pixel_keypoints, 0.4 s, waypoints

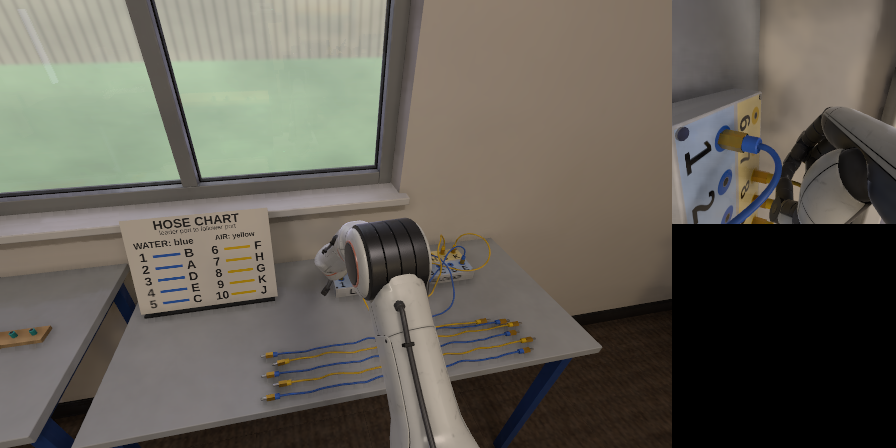R 99 107 1090, 71 23 67, -49 -51 70, 0, tips 24 58 154, 27 73 156, 9 64 89, -14 61 79, -31 59 72. Base. Camera 774, 0 -83 -56

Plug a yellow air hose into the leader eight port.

R501533494526544494523540494t501495499i499506499m500499509r500497506l501499506 B500500500
